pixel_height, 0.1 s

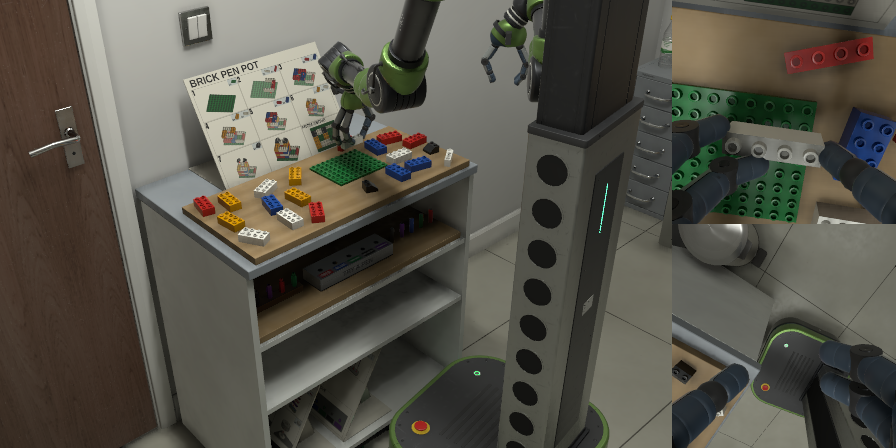R 419 726 1936, 0 100 0, 98 0 -20, 46, tips 0 -32 145, 12 31 147, -12 31 147. L 19 853 1869, -7 100 2, 74 4 67, 43, tips 0 30 143, 12 -43 147, -12 -16 143. Base. Camera 930, -2 51 86, 100 3 0

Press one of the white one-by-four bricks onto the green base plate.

R504076204500500500501t500500500i500501500m500501500 L353140066497499499485t500471489i500543487m500499500 B500500500
